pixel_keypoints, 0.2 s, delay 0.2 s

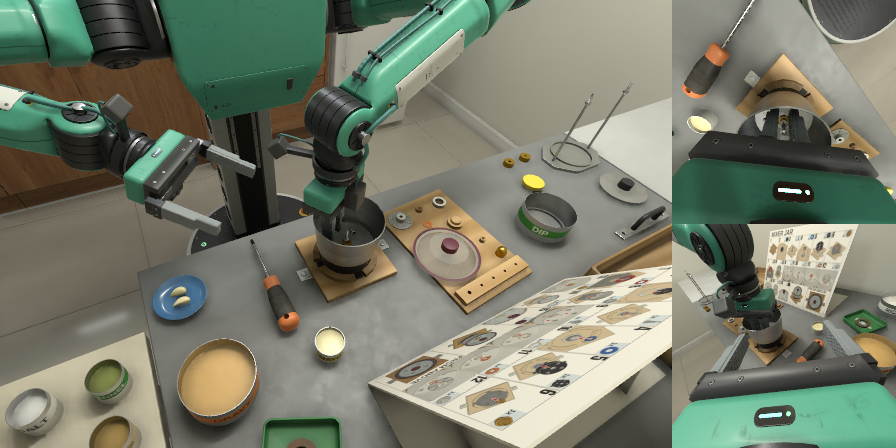R -149 -40 524, 92 38 8, -23 71 -66, 110. L -7 8 636, -6 67 74, 48 -63 61, 15. Base. Camera 550, 6 -67 -74

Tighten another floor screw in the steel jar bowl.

R313406500 L498430514494499513494521510 B500500500
